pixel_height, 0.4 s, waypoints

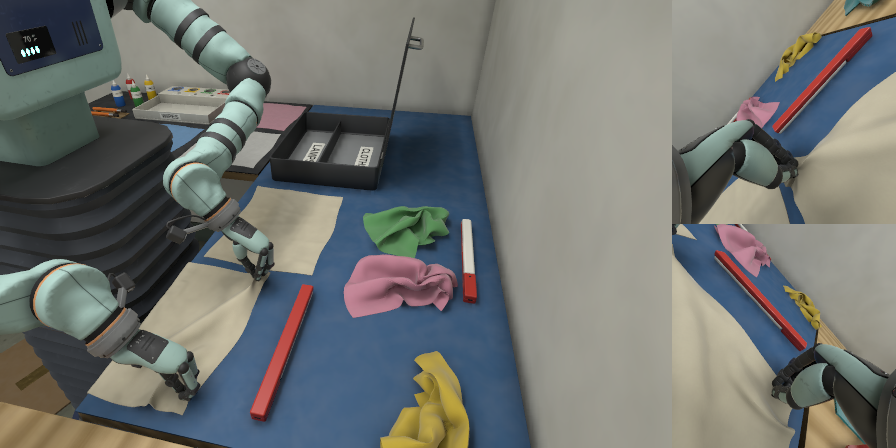R -222 515 323, 3 100 -1, 97 -3 -24, 0, tips 12 37 103, 18 47 105, 3 47 105. L -145 499 540, 3 100 -1, -97 3 22, 0, tips 12 -33 104, 18 -39 105, 6 -38 105. Base. Camera 527, 0 58 81, 100 0 0

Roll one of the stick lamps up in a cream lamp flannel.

R181386011500500500500t501503501i500494500m500492501 L258274028t504480491i498514493m499506497 B500500500
